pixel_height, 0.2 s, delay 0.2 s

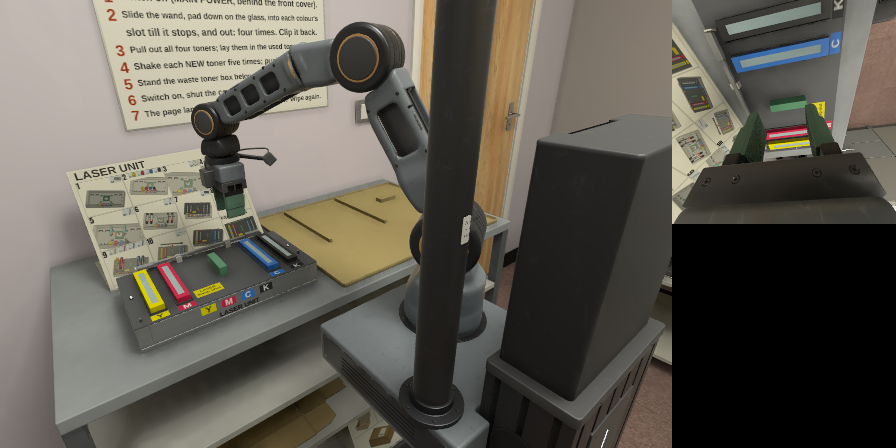R -243 296 781, 0 100 0, 59 0 -81, 50. Base. Camera 495, -1 40 91, 100 4 0

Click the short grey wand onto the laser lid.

done
